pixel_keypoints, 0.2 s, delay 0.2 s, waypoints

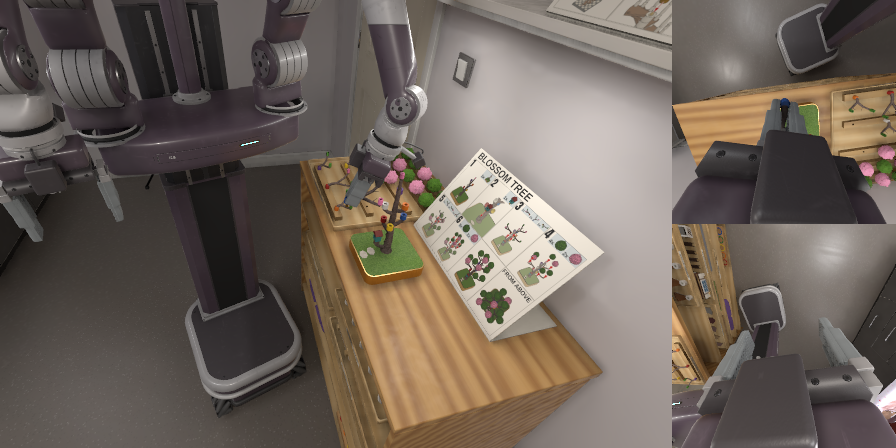R -391 -6 521, -6 76 65, -86 29 -42, 94. L 37 -58 751, -40 69 61, 5 -64 76, 12. Base. Camera 701, 6 -76 -65

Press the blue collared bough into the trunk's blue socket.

R204386501285477500197509500 L542392500516455494516462506 B500500499
